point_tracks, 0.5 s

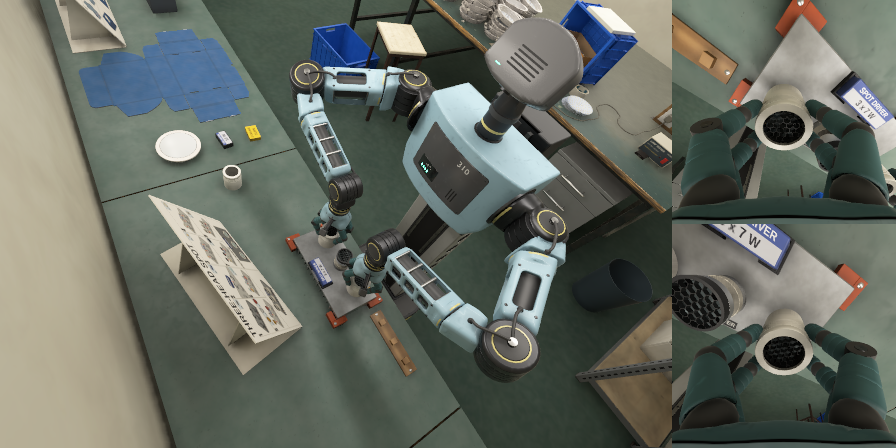R -17 24 998, -19 51 84, -87 -49 10, 41, tips 19 -29 131, 19 29 131, -19 28 131, -19 -28 131. L 70 162 934, -19 51 84, -92 -40 3, 43, tips 19 29 131, 19 -30 131, -19 -28 131, -19 28 131. Base. Camera 944, 19 -51 -84
0: (336.9, 209.5, 0.897)
1: (338.1, 235.9, 0.995)
2: (320.6, 226.0, 1.001)
3: (0.019, -0.029, 0.131)
4: (0.019, 0.029, 0.131)
5: (-0.019, 0.028, 0.131)
6: (-0.019, -0.028, 0.131)
10: (371.9, 262.8, 0.834)
11: (349.6, 275.4, 0.935)
12: (369.8, 284.3, 0.934)
13: (0.019, 0.029, 0.131)
14: (0.019, -0.030, 0.131)
15: (-0.019, -0.028, 0.131)
16: (-0.019, 0.028, 0.131)
base: (0.000, 0.000, 0.000)

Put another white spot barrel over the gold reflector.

0: (337.0, 209.4, 0.898)
1: (328.1, 237.6, 0.986)
2: (330.5, 224.7, 1.011)
3: (0.018, -0.021, 0.129)
4: (0.020, 0.013, 0.127)
5: (-0.018, 0.013, 0.127)
6: (-0.018, -0.013, 0.127)
10: (371.5, 262.6, 0.834)
11: (359.4, 271.8, 0.947)
12: (359.7, 287.7, 0.923)
13: (0.019, 0.020, 0.129)
14: (0.020, -0.012, 0.126)
15: (-0.018, -0.012, 0.127)
16: (-0.018, 0.014, 0.128)
